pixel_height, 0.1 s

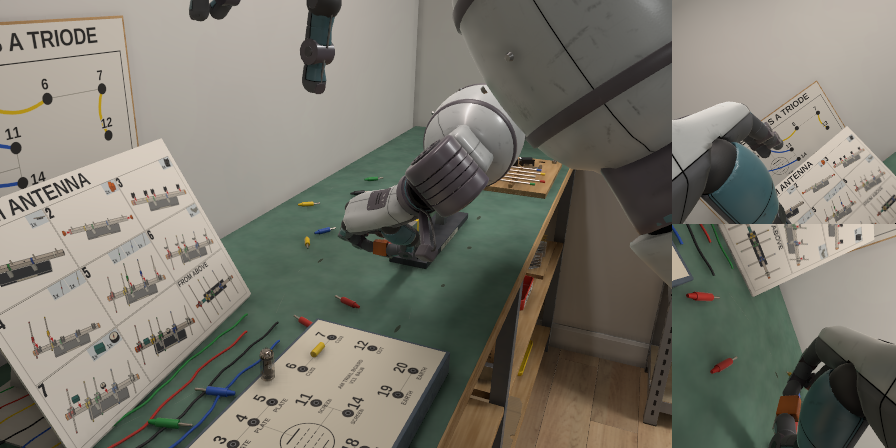R 77 410 927, 20 77 60, -92 -7 39, 8, tips 24 37 133, 27 76 135, 9 55 79. L -71 45 606, -34 91 25, 72 42 -54, 119, tips 21 14 152, 30 -130 154, 6 -130 154. Base. Camera 498, 0 37 93, 100 0 0

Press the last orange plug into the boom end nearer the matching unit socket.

R381256073500500500492t502513495i502488494m500500500 L261036452t500500500
